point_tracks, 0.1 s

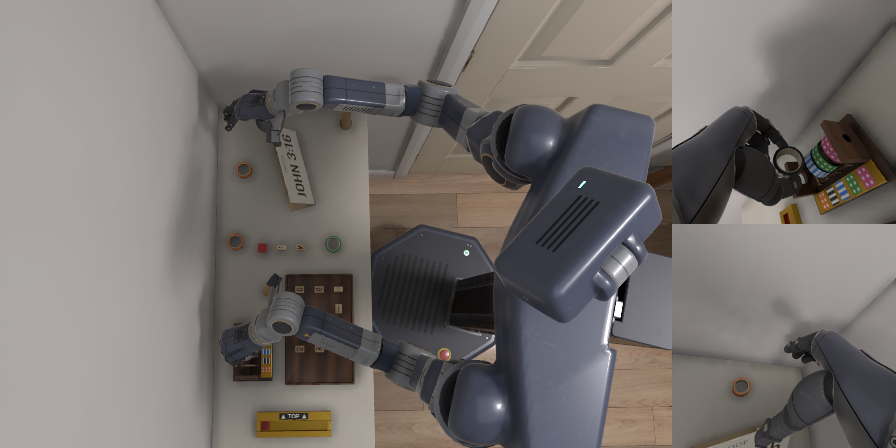R -189 -205 1260, -9 39 92, -94 -34 5, 96, tips 15 -12 123, 21 106 124, 4 106 125, -13 107 122, -28 104 102. L -214 296 1277, 0 60 80, 100 -4 3, 22, tips 15 -21 124, 15 -72 125, 7 -45 62, -10 -42 56, -22 -41 51. Base. Camera 1405, 0 -15 -99
0: (249.6, 101.7, 1.150)
1: (275.9, 141.4, 1.257)
2: (228.5, 124.3, 1.263)
3: (0.015, -0.012, 0.123)
4: (0.021, 0.106, 0.124)
5: (0.004, 0.106, 0.125)
6: (-0.013, 0.107, 0.122)
7: (-0.028, 0.104, 0.102)
10: (234.6, 327.9, 1.181)
11: (251.2, 350.8, 1.278)
12: (233.0, 351.7, 1.277)
13: (0.015, -0.021, 0.124)
14: (0.015, -0.072, 0.125)
15: (0.007, -0.045, 0.062)
16: (-0.010, -0.042, 0.056)
17: (-0.022, -0.041, 0.051)
base: (0.000, 0.000, 0.000)

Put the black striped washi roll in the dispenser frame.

0: (249.7, 101.6, 1.150)
1: (276.0, 141.4, 1.257)
2: (228.5, 124.3, 1.263)
10: (236.4, 332.0, 1.196)
11: (249.0, 360.5, 1.283)
12: (237.4, 360.6, 1.282)
13: (0.015, -0.032, 0.122)
14: (0.016, -0.061, 0.123)
16: (-0.011, -0.043, 0.056)
17: (-0.021, -0.041, 0.052)
